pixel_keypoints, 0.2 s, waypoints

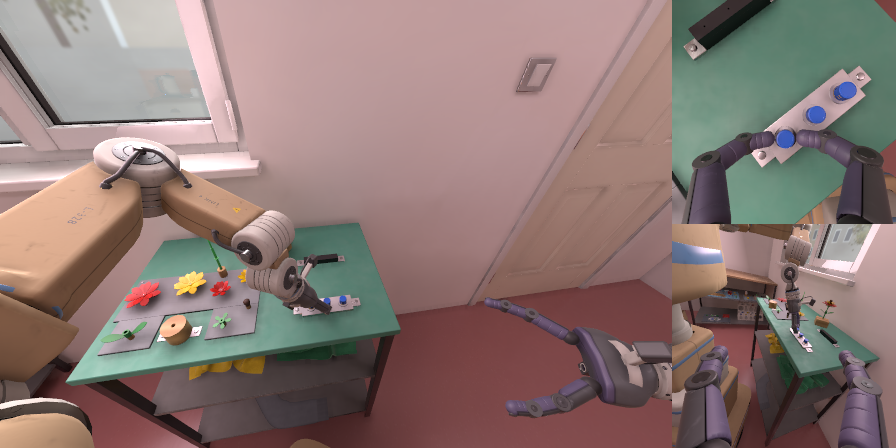R 261 193 346, -94 1 35, 23 -73 65, 126, tips 0 -74 146, 0 74 147. L -64 206 582, 19 51 84, 89 27 -37, 22, tips 0 21 130, 0 -17 131. Base. Camera 530, 0 -80 -60

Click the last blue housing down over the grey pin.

R772708501680772502656617501 L459599500481621503469613498t500498500i500498500 B499500500
